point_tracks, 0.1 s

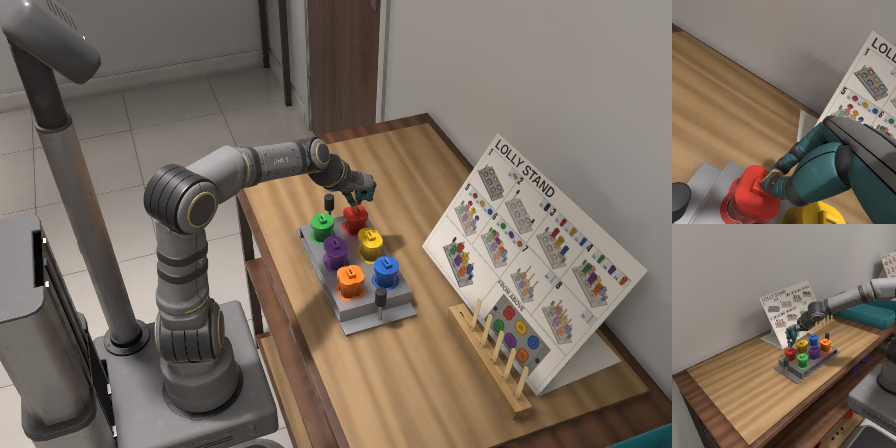R 45 -47 1412, -3 56 83, 98 -14 13, 0, tips 13 31 105, 15 42 105, 6 37 55. Base. Camera 1046, 0 -74 -67
0: (359.8, 165.0, 1.313)
1: (351.8, 201.3, 1.411)
2: (361.0, 200.0, 1.414)
3: (0.013, 0.031, 0.105)
4: (0.015, 0.042, 0.105)
5: (0.006, 0.037, 0.055)
base: (0.000, 0.000, 0.000)

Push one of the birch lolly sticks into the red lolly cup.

3: (0.013, 0.029, 0.105)
4: (0.015, 0.044, 0.105)
